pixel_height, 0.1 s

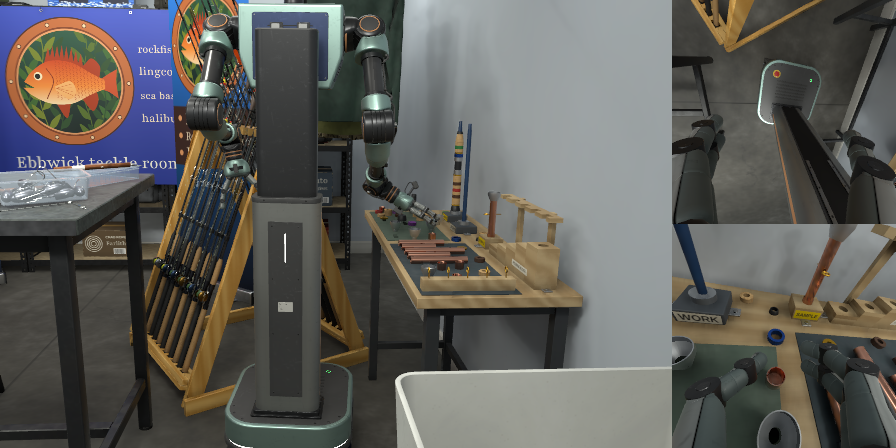R 338 428 1952, 84 51 -16, -2 -28 -96, 36, tips 0 -27 145, 12 26 147, -12 26 147. L -322 381 2015, 20 97 -11, 98 -19 11, 126, tips 0 75 145, 12 -74 147, -12 -74 147. Base. Camera 496, 0 22 97, 100 -1 0

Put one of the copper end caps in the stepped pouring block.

R431221062500500500501t500500500i500500500m500500500 B500500500
